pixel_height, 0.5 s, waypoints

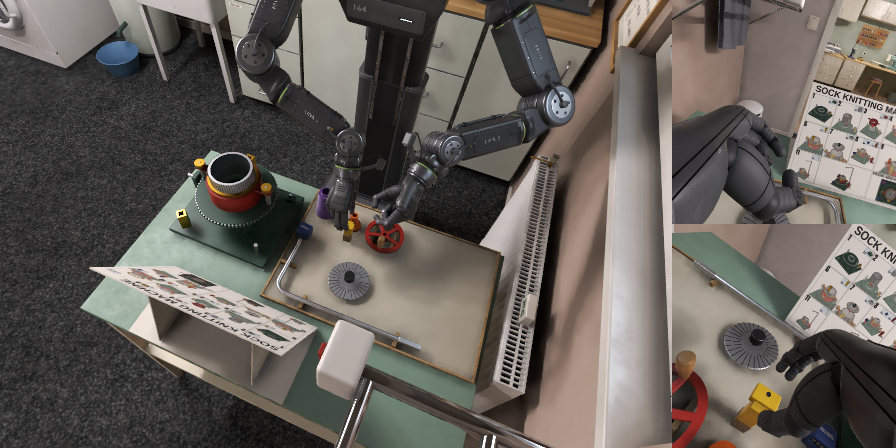R 64 861 586, 16 99 -7, -38 0 -92, 42, tips 13 13 104, 20 67 105, 5 66 105, -8 34 56, -18 33 50. L 106 700 491, -82 57 -6, -8 -1 100, 8, tips 14 -25 91, 15 -54 92, 5 -37 62, -8 -34 55, -18 -33 50. Base. Camera 981, 3 83 55, 100 -4 0

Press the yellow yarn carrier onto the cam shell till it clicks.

R347221102499501499499t500500500i500500500m500501500r500500500l500500501 L372212281500500500499t500500500i500500500m500500500r500500500l500500500
